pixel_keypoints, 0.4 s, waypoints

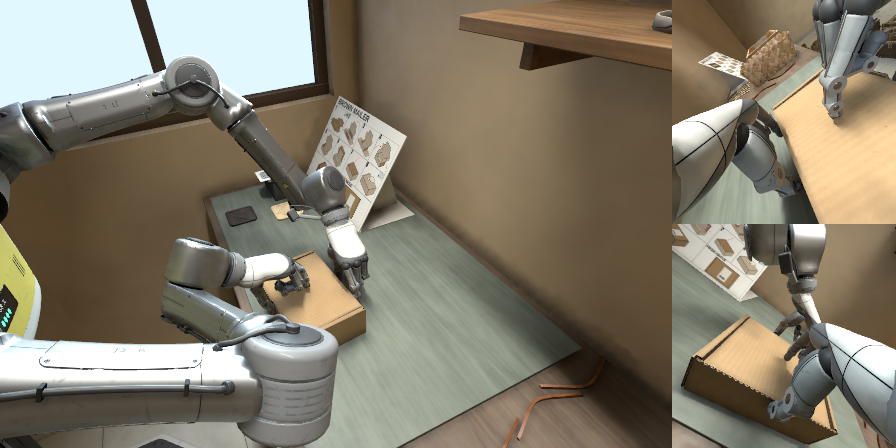R -104 150 838, 28 72 64, 85 -50 18, 48, tips 11 7 133, 17 95 135, 7 47 80, -11 44 71. L 25 142 888, 9 85 52, -44 -44 79, 47, tips 12 -8 134, 16 -95 135, 6 -47 80, -11 -43 71. Base. Camera 690, -6 -82 -58

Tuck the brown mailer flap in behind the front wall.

R426538483436607486462583485t500499501i500494500m500500500r500500500 L508514488506570485518591493t501493500i500509500m500500500r500500500 B500500500
